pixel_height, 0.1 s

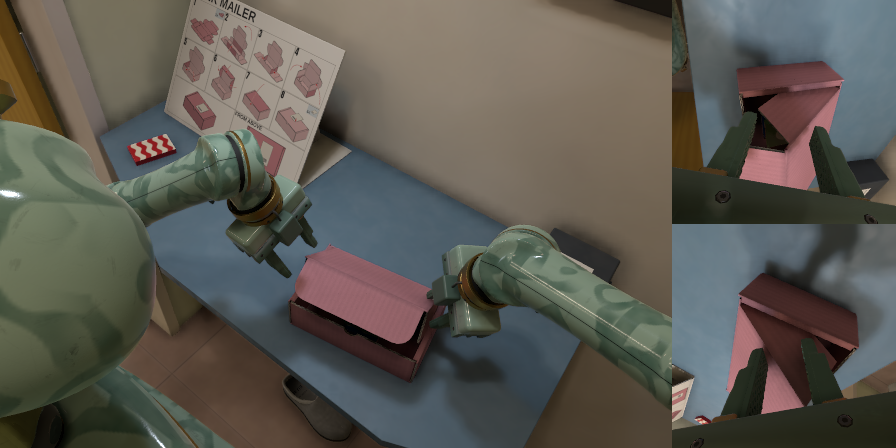R 169 641 420, -24 92 32, 5 34 -94, 32. L -39 613 493, 35 93 10, 61 -31 72, 50. Base. Camera 761, 2 74 67, 100 -3 0

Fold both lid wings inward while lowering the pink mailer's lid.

R438308119501493498499 L295261164508487504500 B500500500
